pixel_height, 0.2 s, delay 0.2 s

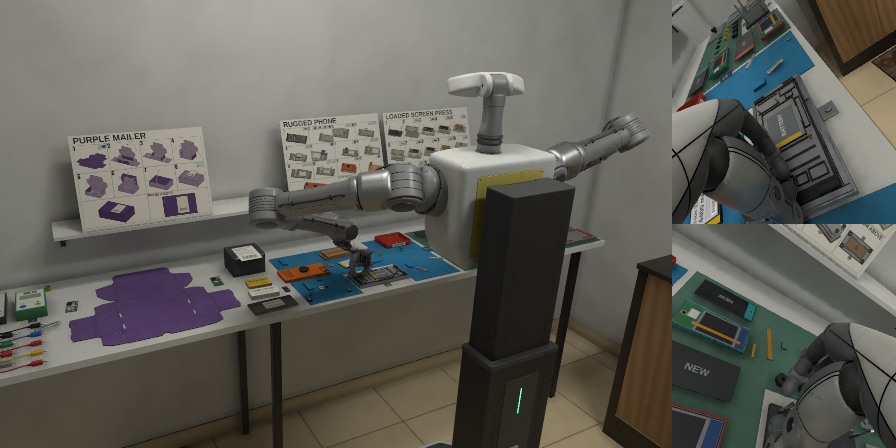R 633 741 2045, 0 100 0, -22 0 98, 10, tips 17 32 122, 18 69 124, 7 47 80, -10 44 71. L 97 876 1809, 0 100 0, -83 0 -56, 0, tips 18 -40 122, 19 -62 124, 7 -48 70, -11 -45 62. Base. Camera 896, 1 35 93, 100 -2 0

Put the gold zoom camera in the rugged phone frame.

R499217155500500500499t500500500i500500500m500500500r499499500 L359275019500500500500t501495498i501505498m500500500r500500500 B500500500
